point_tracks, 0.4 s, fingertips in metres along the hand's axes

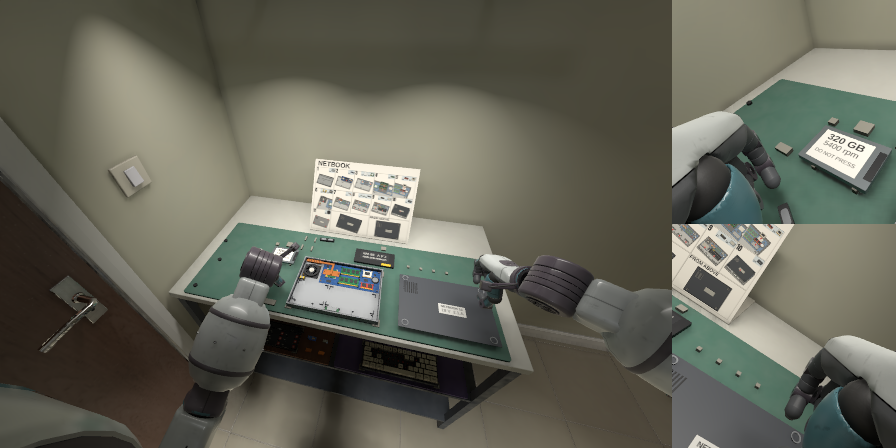R 394 184 672, 1 71 70, 22 -69 69, 16, tips 24 33 133, 26 84 136, 9 54 93. L -219 172 832, 15 60 78, 74 45 -50, 34, tips 23 -21 139, 23 -96 141, 9 -54 92. Base. Head 13 41. Camera 721, 0 -76 -65
0: (497.7, 263.8, 0.588)
1: (479.1, 295.4, 0.660)
2: (476.6, 284.0, 0.685)
3 thumb: (0.024, 0.033, 0.133)
4 index: (0.026, 0.084, 0.136)
5 middle: (0.009, 0.054, 0.093)
10: (256.7, 255.8, 0.738)
11: (275.9, 277.8, 0.819)
12: (266.2, 269.0, 0.846)
13 thumb: (0.023, -0.021, 0.139)
14 index: (0.023, -0.096, 0.141)
15 middle: (0.009, -0.054, 0.092)
base: (0.000, 0.000, 0.000)
head: (0.224, 0.714)

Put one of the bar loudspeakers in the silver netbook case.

0: (497.7, 263.9, 0.588)
1: (479.1, 295.5, 0.660)
2: (476.6, 284.1, 0.685)
10: (258.5, 260.9, 0.753)
11: (277.2, 281.9, 0.834)
12: (267.4, 273.3, 0.860)
13 thumb: (0.023, -0.020, 0.139)
head: (0.223, 0.714)
